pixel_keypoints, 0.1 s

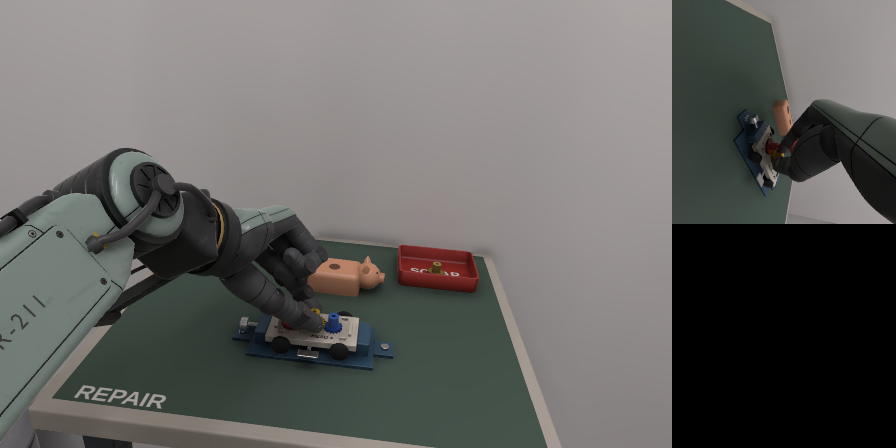R -29 94 553, 61 68 41, 0 -51 86, 0, tips 19 41 149, 22 68 151, 8 53 81, -14 50 71. Camera 1173, 6 -90 -43

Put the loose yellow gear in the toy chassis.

R400522503473636506474622499t501506499i501494499m500500500r500500500
